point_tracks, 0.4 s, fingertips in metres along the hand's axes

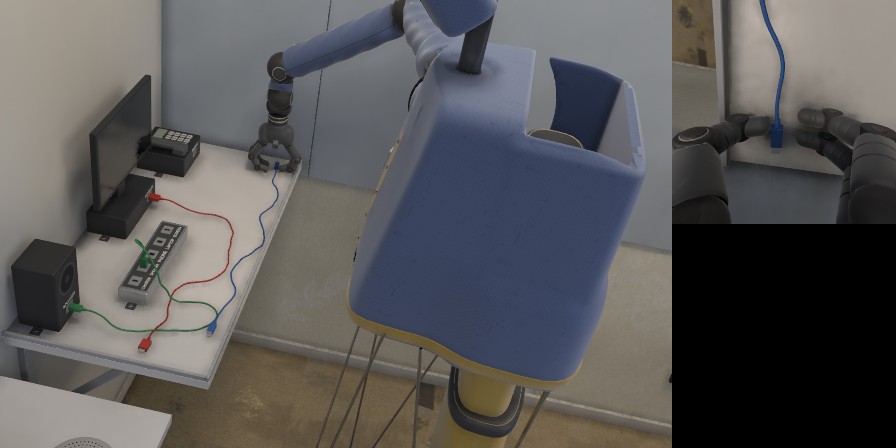R -198 -172 2465, -12 79 61, -99 -13 -3, 30, tips 0 -27 159, 15 25 159, -15 26 160. Base. Camera 1289, 13 -81 -57
0: (275.3, 136.5, 2.392)
1: (280.3, 169.9, 2.466)
2: (264.6, 167.8, 2.464)
3 thumb: (0.000, -0.027, 0.159)
4 index: (0.015, 0.025, 0.159)
5 middle: (-0.015, 0.026, 0.160)
base: (0.000, 0.000, 0.000)

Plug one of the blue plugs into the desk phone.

0: (276.7, 136.8, 2.394)
1: (279.6, 169.8, 2.468)
2: (268.0, 168.3, 2.467)
3 thumb: (0.000, -0.021, 0.158)
4 index: (0.015, 0.018, 0.160)
5 middle: (-0.015, 0.017, 0.160)
